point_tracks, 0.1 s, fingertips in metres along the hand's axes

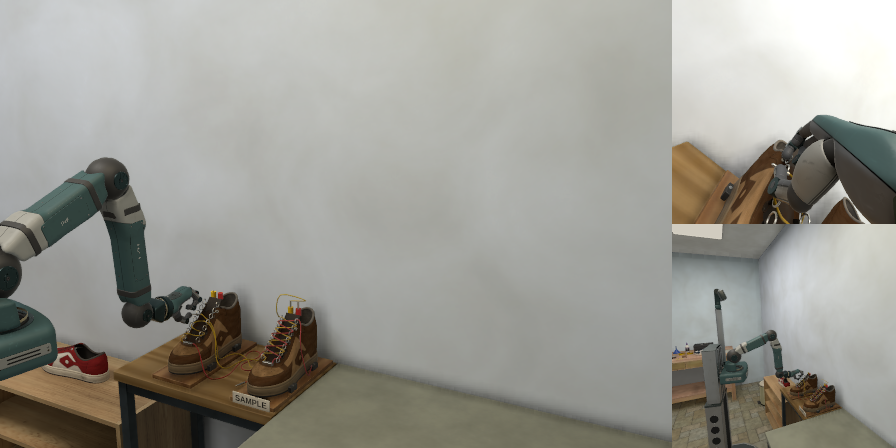R -398 250 1962, 33 58 74, 38 -80 46, 4, tips 18 33 107, 18 61 108, 6 44 74. Camera 876, 0 -97 -25
0: (171.6, 290.2, 1.872)
1: (191.2, 315.6, 1.956)
2: (195.2, 308.3, 1.967)
3 thumb: (0.018, 0.033, 0.107)
4 index: (0.018, 0.061, 0.108)
5 middle: (0.006, 0.044, 0.074)

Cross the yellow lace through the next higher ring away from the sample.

0: (173.6, 293.8, 1.882)
1: (193.4, 318.1, 1.967)
2: (197.3, 310.8, 1.978)
3 thumb: (0.018, 0.034, 0.107)
5 middle: (0.006, 0.044, 0.075)
